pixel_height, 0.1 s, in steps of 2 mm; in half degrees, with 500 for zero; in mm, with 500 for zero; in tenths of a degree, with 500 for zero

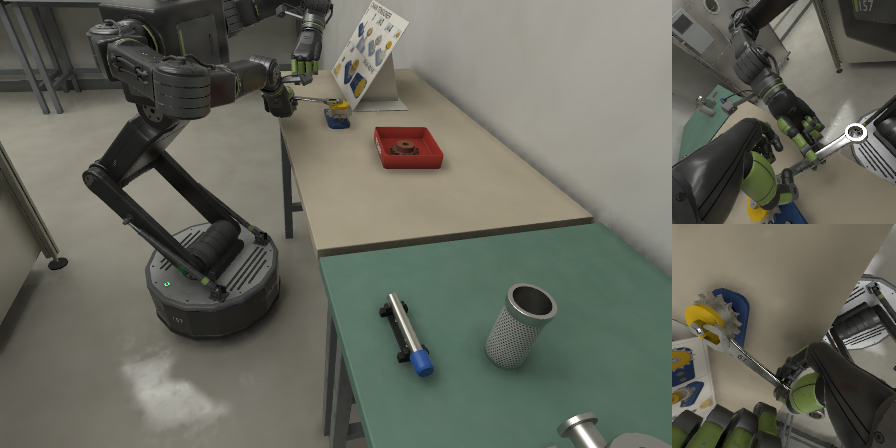R -114 406 1127, 16 12 98, 3 99 -12, 1, tips 15 38 124, 25 54 126, 6 54 125, -11 43 56, -22 42 51. L -83 363 1118, 1 100 -1, 24 1 97, 16, tips 17 -25 106, 17 -69 108, 6 -43 74, -10 -40 66, -22 -39 60. Base. Camera 1325, 3 61 79, 100 -4 0

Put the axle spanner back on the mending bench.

R291096459500500500499t499511496i497491496m499493497r500500500l501500500 L301083481t500500500i500499500m500500500r500500500l500500500 B500500500
